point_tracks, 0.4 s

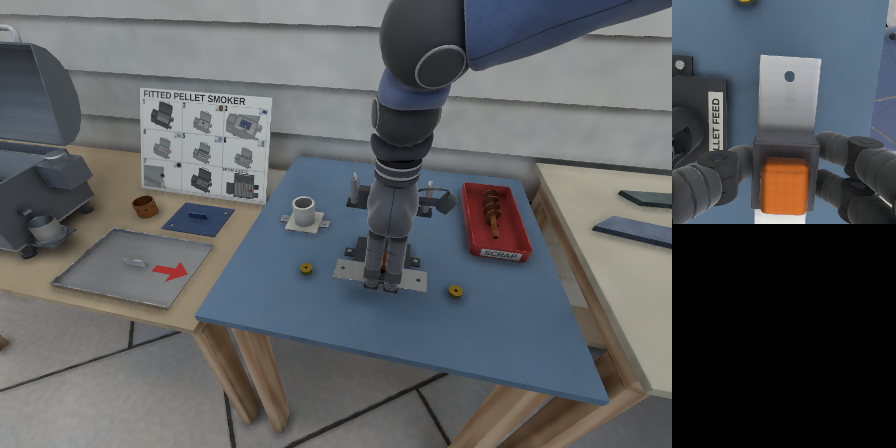R 82 71 535, 0 76 65, -22 63 -74, 38, tips 0 -30 176, 15 30 178, -15 30 178. Base. Camera 507, 0 -76 -65
0: (390.7, 209.1, 0.457)
1: (384.6, 252.6, 0.556)
2: (381.0, 277.5, 0.513)
3: (0.000, -0.030, 0.176)
4: (0.015, 0.030, 0.178)
5: (-0.015, 0.030, 0.178)
base: (0.000, 0.000, 0.000)

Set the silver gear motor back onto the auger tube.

0: (401.3, 128.0, 0.426)
1: (392.4, 191.8, 0.520)
2: (390.1, 207.3, 0.488)
3: (0.000, -0.006, 0.168)
4: (0.015, 0.012, 0.172)
5: (-0.015, 0.009, 0.172)
